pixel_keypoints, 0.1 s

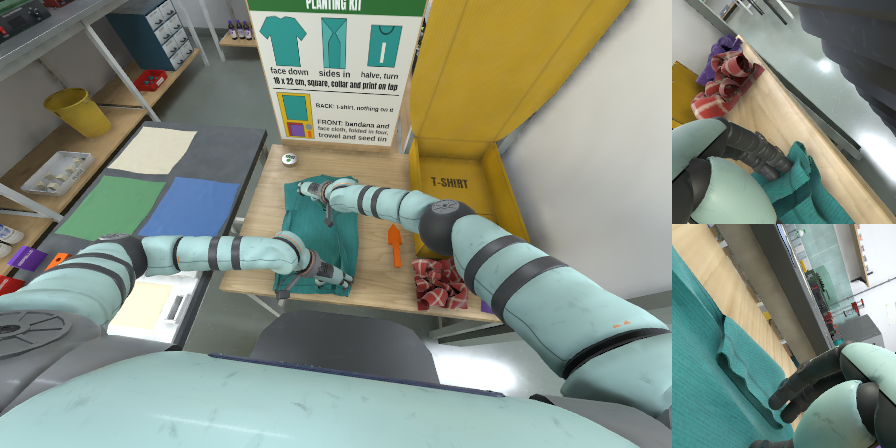R -91 -94 766, -14 10 99, -87 -50 -8, 25, tips 13 21 104, 18 58 105, 3 58 105. L -9 166 622, 4 51 86, -100 -5 7, 53, tips 13 -8 105, 18 -72 106, 4 -74 105. Base. Head 7 55. Camera 1416, -1 -51 -86

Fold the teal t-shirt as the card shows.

R473443500477461500467453501t500500500i500501500m500500500 L492567504479588504511592503t500509499i500490498m500492499
